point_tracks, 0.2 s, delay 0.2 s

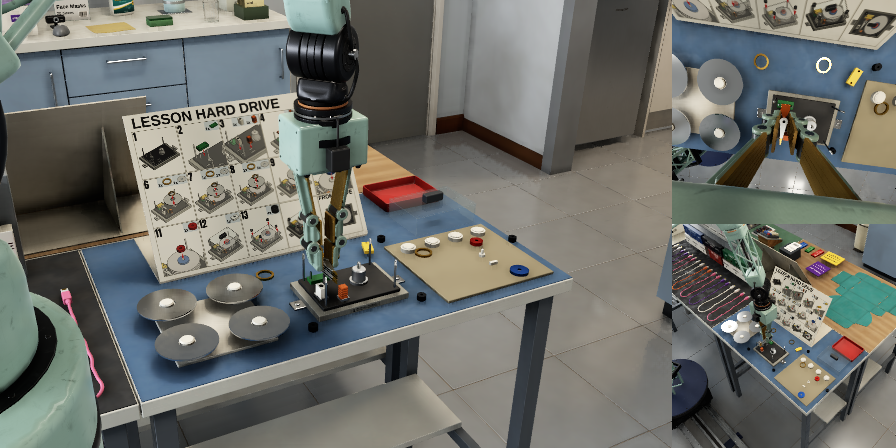R -21 49 1233, 0 90 44, 89 -20 41, 15. Base. Camera 665, 0 -90 -44
0: (322.3, 186.4, 1.180)
1: (313.2, 254.6, 1.226)
2: (331.8, 250.2, 1.241)
base: (0.000, 0.000, 0.000)

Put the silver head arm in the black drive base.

0: (322.4, 193.2, 1.186)
1: (317.3, 259.8, 1.235)
2: (327.9, 257.2, 1.243)
